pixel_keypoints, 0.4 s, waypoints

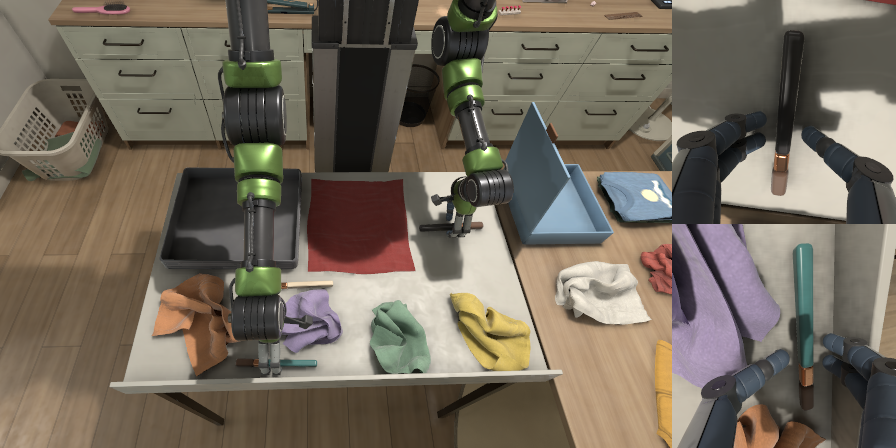R -133 272 830, -2 74 67, 1 67 -74, 32, tips 0 -4 143, 12 46 147, -12 46 147. L 312 0 1027, -2 59 81, -7 -81 59, 34, tips 0 26 145, 12 -25 147, -12 -25 147. Base. Camera 868, 3 -55 -83

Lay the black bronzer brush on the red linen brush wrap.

R434639503439672500437700507t500501500i500500500m500500500 L626457502611486505617514501t500501500i500500500m500500500 B500500500
